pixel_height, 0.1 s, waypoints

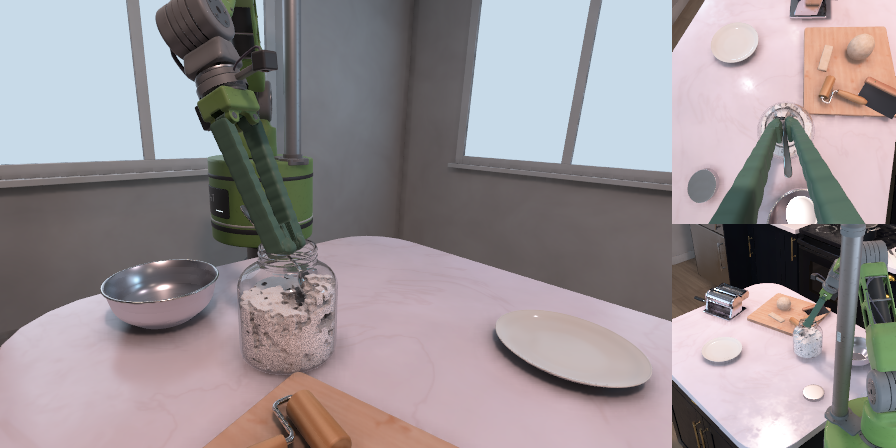R -70 157 492, 39 91 -17, -40 0 -92, 6. Camera 324, 1 26 97, 100 -2 0

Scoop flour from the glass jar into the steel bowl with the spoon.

R278233177499500497495
